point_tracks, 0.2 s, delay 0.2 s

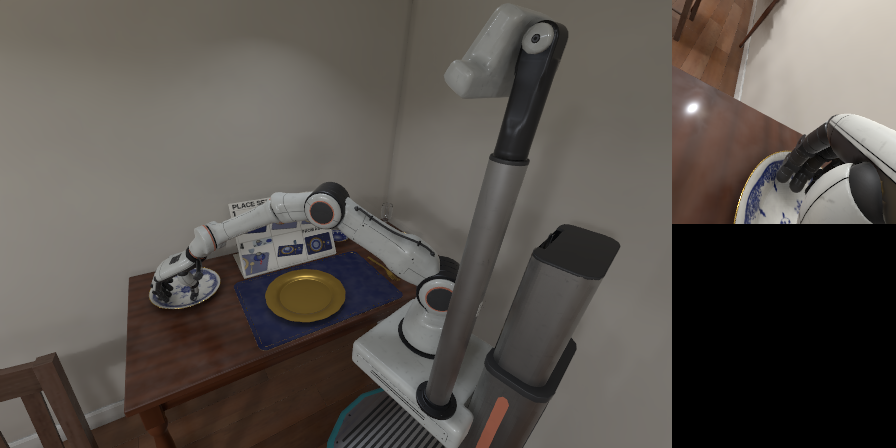R -544 253 1073, -10 79 60, -99 -3 -12, 65, tips 20 24 176, 29 110 178, 6 110 178, -18 111 173, -39 113 155. Base. Camera 770, 4 -89 -46
0: (171.1, 271.7, 1.000)
1: (191.6, 295.6, 1.078)
2: (165.9, 295.6, 1.067)
3: (0.020, 0.024, 0.176)
4: (0.029, 0.110, 0.178)
5: (0.006, 0.110, 0.178)
6: (-0.018, 0.111, 0.173)
7: (-0.039, 0.113, 0.155)
base: (0.000, 0.000, 0.000)

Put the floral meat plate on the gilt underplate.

0: (167.2, 292.0, 0.917)
1: (190.3, 316.4, 0.994)
2: (161.8, 316.9, 0.984)
3: (0.023, 0.022, 0.177)
7: (-0.039, 0.114, 0.155)
